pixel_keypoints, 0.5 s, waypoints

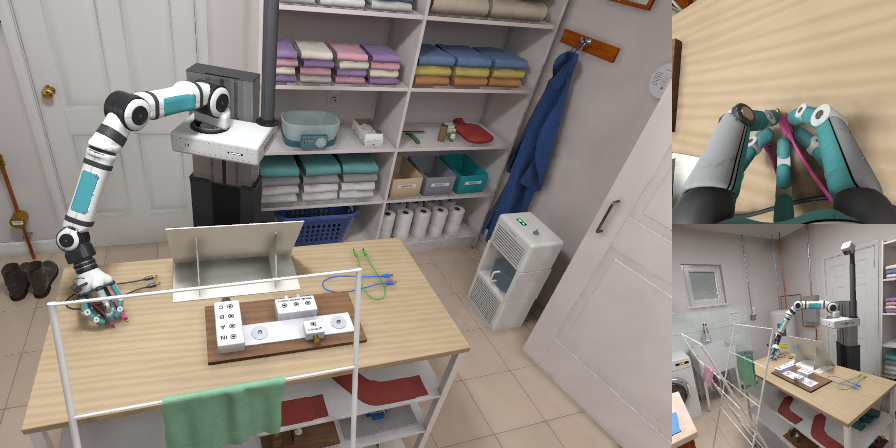R -680 277 1336, 35 93 11, -62 14 77, 27, tips 0 -21 147, 21 -7 146, 13 17 146, -13 17 146, -21 -7 147. Base. Camera 1096, 12 -81 -57

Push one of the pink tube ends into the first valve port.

R257582503274637507271636498t500509499i492503498m495493498r505493498l508503498 B500500500
